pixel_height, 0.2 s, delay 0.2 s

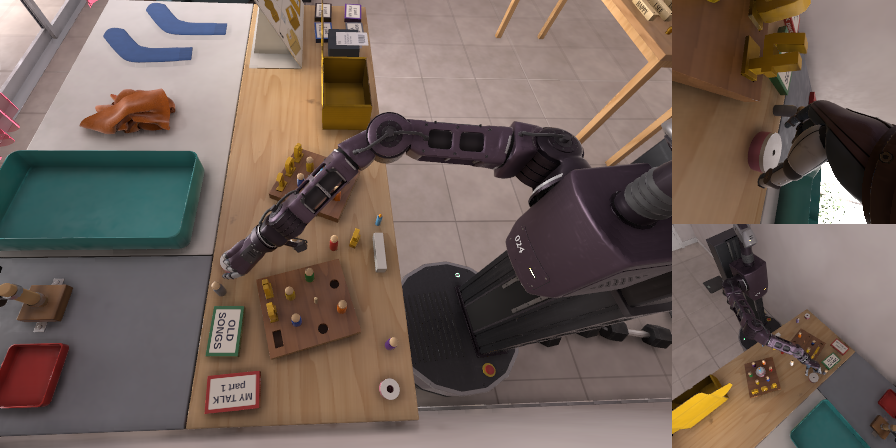R -209 734 286, -54 79 31, -49 0 -87, 50, tips 13 -3 104, 13 82 105, 5 37 62, -8 34 56, -18 32 50. Camera 775, 4 88 47, 100 -4 0

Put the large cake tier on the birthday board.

R232261019499500500492t500505500i500495500m500500500r500500499l500500500
